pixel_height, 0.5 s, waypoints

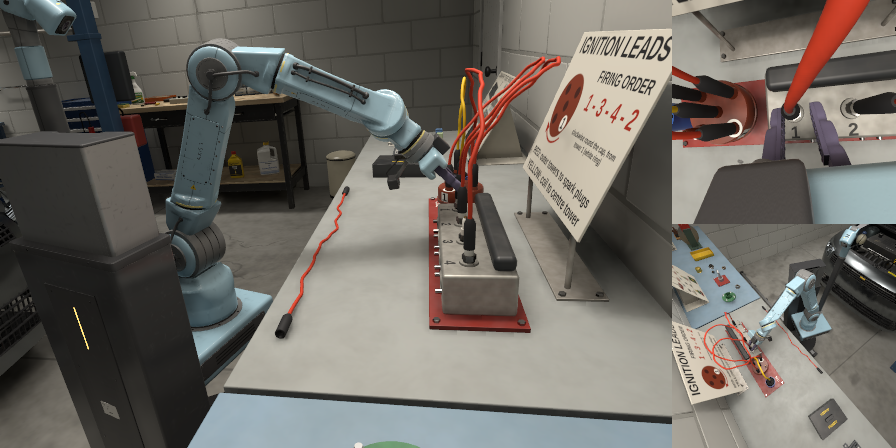R 217 273 874, 69 72 -8, -10 -1 -99, 26. Base. Camera 409, -3 37 93, 100 9 0

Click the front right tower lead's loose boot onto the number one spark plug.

R432167162509509507504 B500500500
